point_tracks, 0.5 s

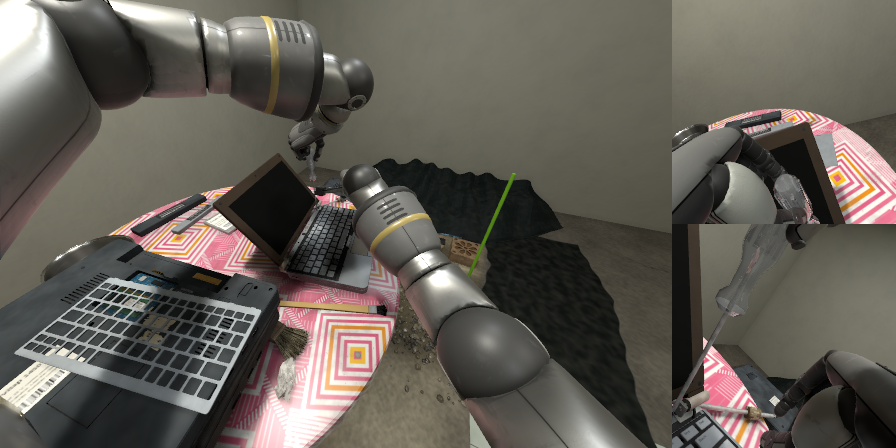R 19 -82 624, -12 46 88, 4 -88 47, 7, tips 13 25 105, 13 53 106, 6 37 62, -8 34 55, -18 33 50. L -64 -159 532, 4 47 88, 99 8 -9, 7, tips 12 -25 104, 14 -51 106, 5 -38 52, -9 -36 47, -18 -35 43. Camera 387, 0 -79 -61
0: (349.5, 163.9, 0.519)
1: (341.7, 197.8, 0.618)
2: (341.9, 189.8, 0.630)
3: (0.013, 0.025, 0.105)
4: (0.013, 0.053, 0.106)
5: (0.006, 0.037, 0.062)
6: (-0.008, 0.034, 0.055)
7: (-0.018, 0.033, 0.050)
10: (299.1, 109.4, 0.426)
11: (313.9, 156.3, 0.531)
12: (302.6, 155.7, 0.533)
13: (0.012, -0.025, 0.104)
14: (0.014, -0.051, 0.106)
15: (0.005, -0.038, 0.052)
16: (-0.009, -0.036, 0.047)
17: (-0.018, -0.035, 0.043)

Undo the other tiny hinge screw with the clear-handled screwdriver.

0: (349.4, 164.1, 0.520)
1: (341.6, 197.9, 0.619)
2: (341.8, 190.0, 0.632)
3: (0.013, 0.026, 0.104)
10: (302.3, 111.9, 0.431)
11: (312.2, 158.1, 0.536)
12: (303.8, 158.2, 0.535)
13: (0.021, -0.042, 0.098)
14: (0.016, -0.034, 0.099)
16: (-0.009, -0.035, 0.047)
17: (-0.018, -0.034, 0.044)
